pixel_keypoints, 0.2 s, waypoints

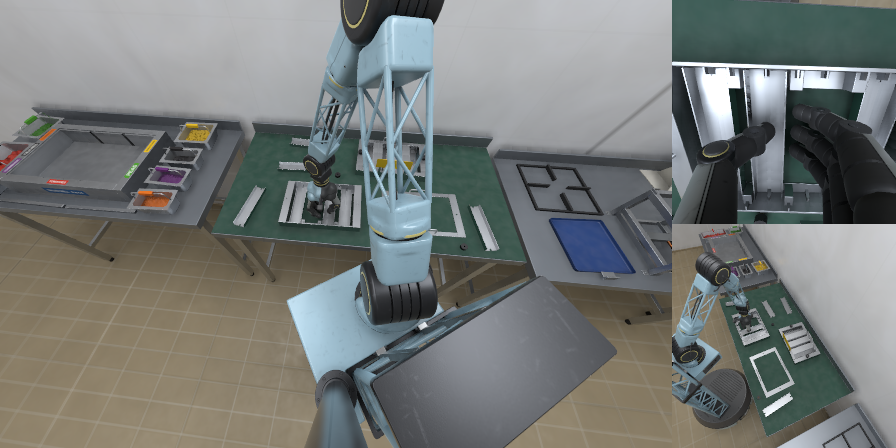R -52 -65 980, 1 52 85, -99 -8 6, 20, tips 0 -24 177, 30 20 178, 0 19 178, -30 19 178. Base. Camera 837, 0 -51 -86

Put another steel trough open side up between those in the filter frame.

R485449495490476496484475495t500501500i500500500m500501499r500500500 B500500500
